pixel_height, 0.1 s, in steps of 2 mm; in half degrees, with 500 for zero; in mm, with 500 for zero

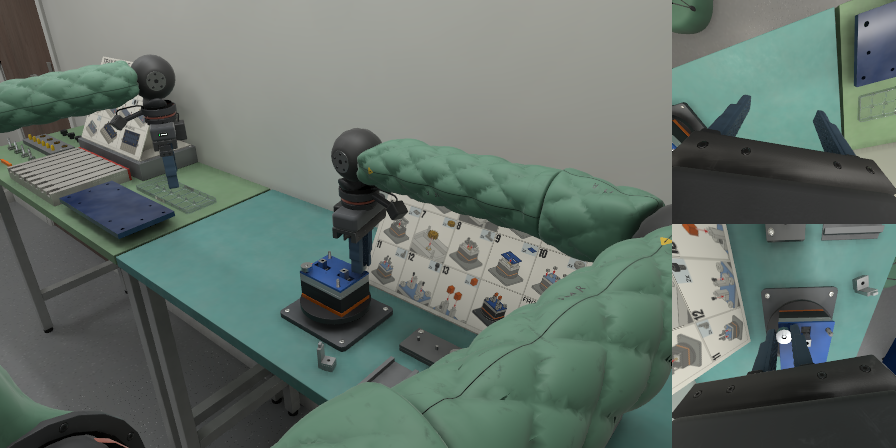R 20 517 840, 0 100 0, -52 0 -85, 19. L -378 424 1088, 0 100 0, -29 0 96, 88. Camera 1487, -2 46 89, 100 5 0

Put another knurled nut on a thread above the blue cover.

R361262485500500500515 L172173532
